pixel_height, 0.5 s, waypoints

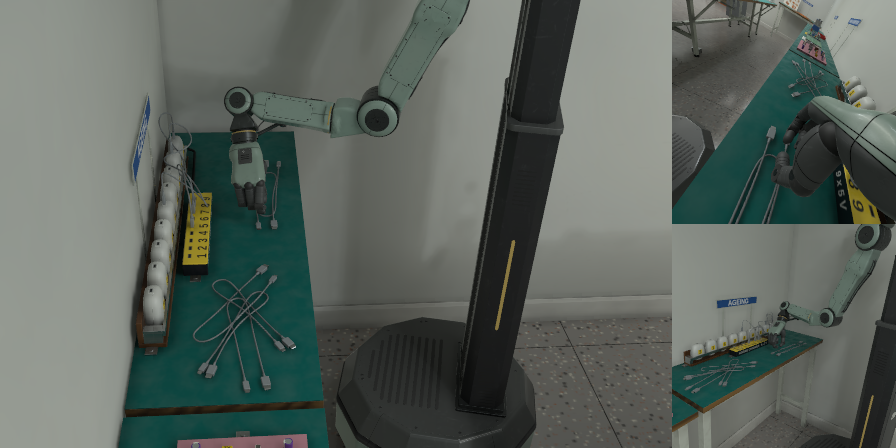R -143 1086 1671, 17 98 0, 0 0 -100, 8, tips 22 37 129, 24 75 130, 8 52 89, -13 48 80. Base. Camera 1114, 2 56 83, 100 -4 0

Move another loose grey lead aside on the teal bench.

R264217000500494500501t500500500i500500500m500500499r500500500 B500500500
